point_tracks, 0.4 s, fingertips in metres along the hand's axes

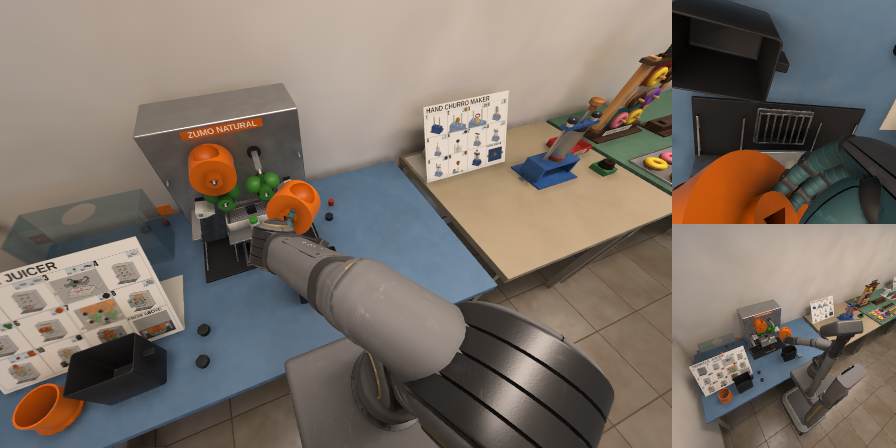R -111 -11 609, 14 -62 78, -51 62 59, 33, tips 13 17 104, 19 62 105, 4 62 105. Base. Camera 784, 0 -64 -77
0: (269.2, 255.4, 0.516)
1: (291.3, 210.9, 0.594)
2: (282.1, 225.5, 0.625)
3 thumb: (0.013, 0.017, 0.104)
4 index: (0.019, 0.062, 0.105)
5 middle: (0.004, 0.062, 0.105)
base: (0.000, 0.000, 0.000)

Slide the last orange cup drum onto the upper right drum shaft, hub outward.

0: (273.6, 245.6, 0.540)
1: (272.3, 199.4, 0.606)
2: (271.8, 211.4, 0.633)
3 thumb: (0.015, 0.043, 0.096)
4 index: (0.017, 0.044, 0.100)
5 middle: (0.004, 0.054, 0.103)
